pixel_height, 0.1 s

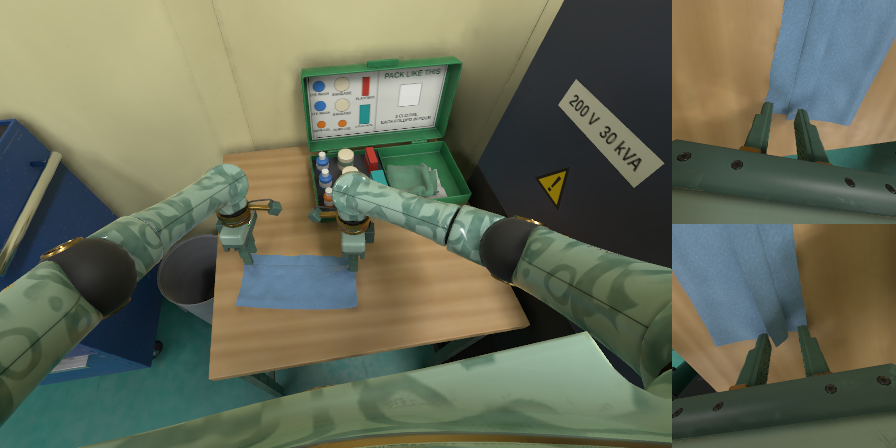R 42 656 336, 4 98 -19, 4 19 98, 32. L -208 654 350, 4 98 -20, -4 -20 -98, 26. Base. Head -11 56. Camera 687, 0 83 56, 100 0 0

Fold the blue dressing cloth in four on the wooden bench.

R353260030506500500500 L248253037502500499503 B500500500 E500500
